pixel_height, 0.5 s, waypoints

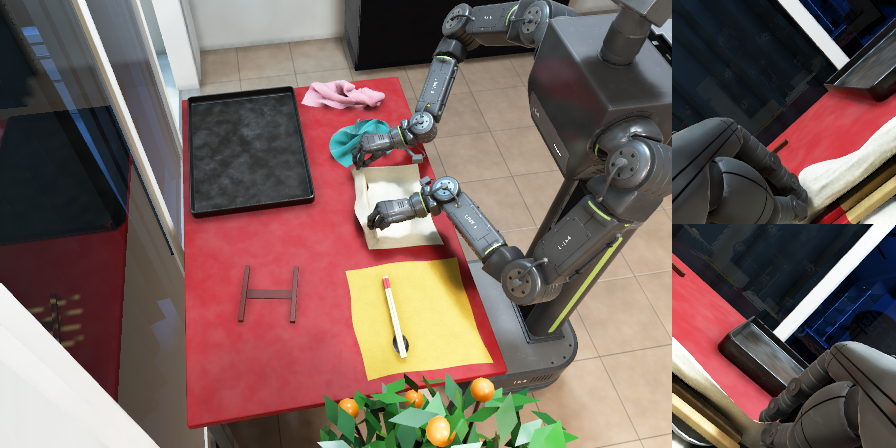R 71 1117 1020, -49 87 -8, -86 -50 -13, 0, tips 12 31 105, 21 40 105, 5 41 106, -8 36 47, -18 35 43. L 103 1113 814, -49 87 -8, 85 50 14, 0, tips 13 -32 106, 19 -38 104, 7 -42 106, -8 -36 47, -18 -35 43. Base. Camera 1161, 1 81 59, 100 -1 0

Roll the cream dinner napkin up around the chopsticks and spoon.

R363164039t501516494i497493497m499493496r500499500l500500500 L379224042t500486495i499504498m498508496r500500500l501501501 B500500500
